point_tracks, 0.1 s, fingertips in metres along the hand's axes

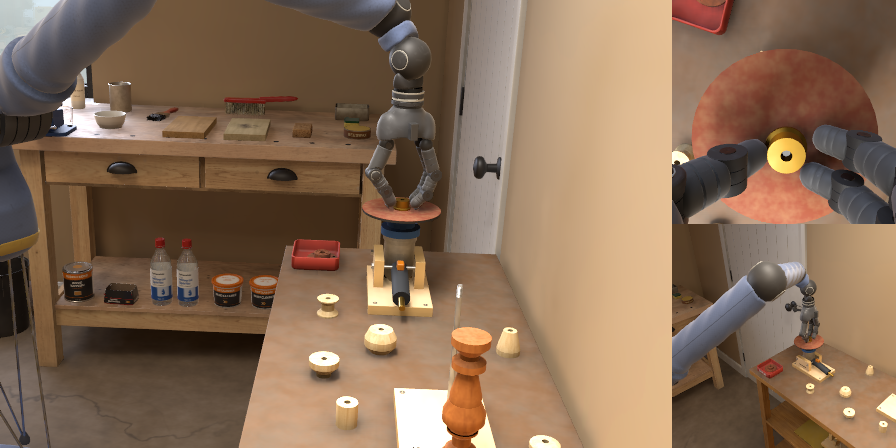R 127 -52 1573, -3 95 32, 97 -5 23, 28, tips 0 -24 176, 15 31 178, -15 23 177. Base. Camera 1504, 4 -95 -32
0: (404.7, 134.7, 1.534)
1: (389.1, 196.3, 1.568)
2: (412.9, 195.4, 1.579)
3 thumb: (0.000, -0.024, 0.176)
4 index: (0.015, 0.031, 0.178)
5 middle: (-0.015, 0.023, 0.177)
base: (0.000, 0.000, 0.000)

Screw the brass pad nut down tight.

0: (404.7, 134.9, 1.534)
1: (396.1, 196.3, 1.571)
2: (406.1, 195.9, 1.575)
3 thumb: (0.000, -0.014, 0.172)
4 index: (0.015, 0.019, 0.175)
5 middle: (-0.015, 0.015, 0.175)
